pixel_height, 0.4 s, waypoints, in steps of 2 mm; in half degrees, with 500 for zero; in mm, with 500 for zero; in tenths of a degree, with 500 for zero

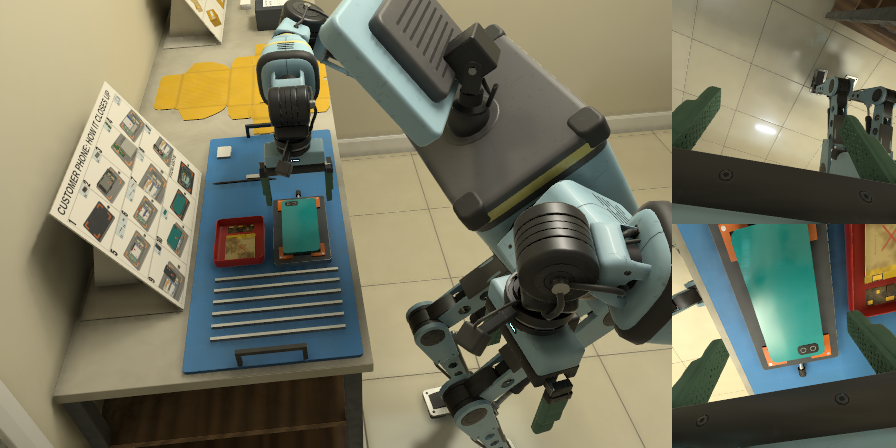R -105 744 894, 0 100 0, -100 0 -9, 110. L 185 596 374, 0 100 0, -27 0 96, 110. Base. Camera 1662, -3 68 74, 100 4 0

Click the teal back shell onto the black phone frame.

R306167480500500500500 L515376533 B500500500
